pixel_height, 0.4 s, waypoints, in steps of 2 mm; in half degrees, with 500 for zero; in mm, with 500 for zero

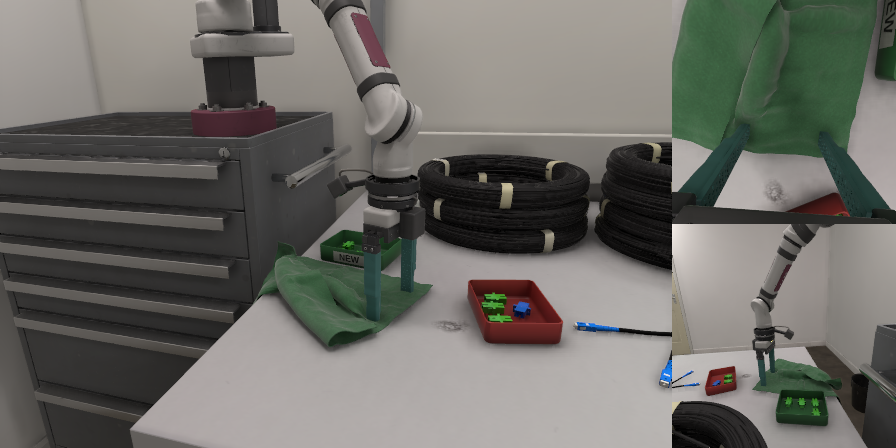R 68 312 596, 0 100 0, 60 0 80, 80. Camera 1085, -1 32 95, 100 3 0

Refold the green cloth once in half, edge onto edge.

R409308386498481498501
